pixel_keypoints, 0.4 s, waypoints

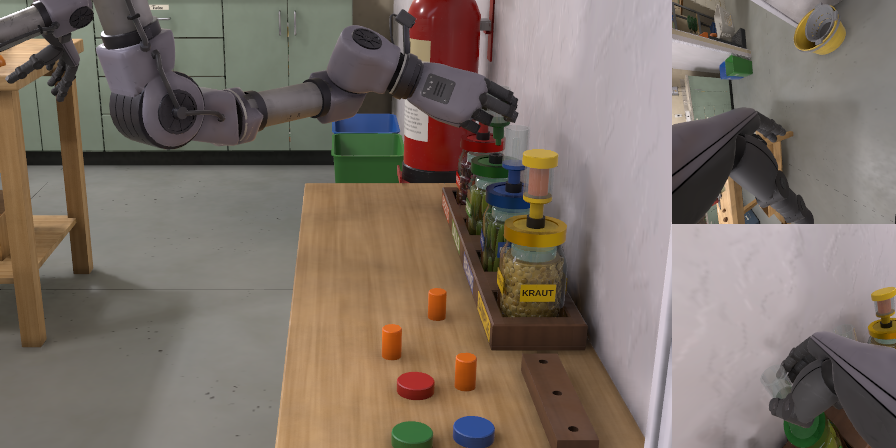R 237 -172 1375, 68 25 69, 64 25 -73, 27, tips 15 25 124, 22 67 125, 5 67 125, -12 42 56, -28 40 51. L -559 -258 1751, -68 69 27, -46 -10 -88, 96, tips 15 12 123, 26 -105 124, 5 -106 125, -16 -106 122, -40 -102 103. Base. Camera 507, 0 -95 -33

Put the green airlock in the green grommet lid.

R611282500651324497667329504t503530489i499484495m500484494r500500500l500500500 B500500500
